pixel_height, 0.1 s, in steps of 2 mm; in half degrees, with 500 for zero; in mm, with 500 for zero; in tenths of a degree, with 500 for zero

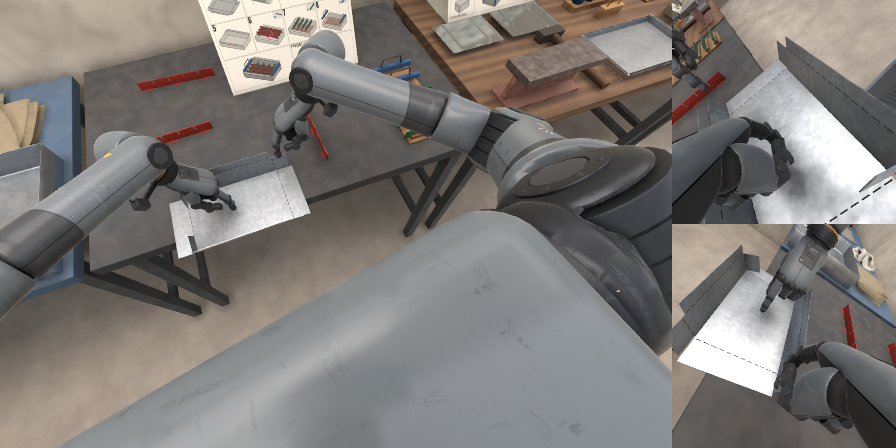R -85 567 479, 21 98 2, -97 21 -11, 0, tips 35 77 94, 29 110 120, 6 40 65, -13 38 60. L -321 632 338, -23 97 -10, -90 -25 -35, 0, tips 35 -77 94, 30 -110 120, 6 -41 64, -13 -37 59. Base. Camera 1459, 0 91 42, 100 0 0

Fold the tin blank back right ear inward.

R298137436500507498500t500500500i500500500m500500501r500500501 L205212403498500502500t500500500i500500500m500500500r500500499 B500500500
